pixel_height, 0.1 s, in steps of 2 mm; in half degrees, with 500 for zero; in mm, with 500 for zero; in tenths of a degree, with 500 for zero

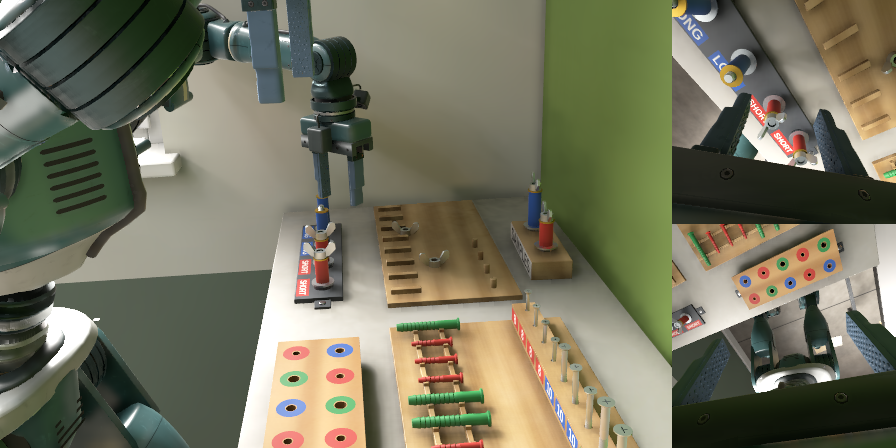R -50 104 650, 0 100 0, -18 0 -98, 110. L -20 364 1090, 0 100 0, 71 0 -70, 60. Base. Camera 1333, -3 36 93, 100 7 0

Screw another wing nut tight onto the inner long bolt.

L346193482500456500500
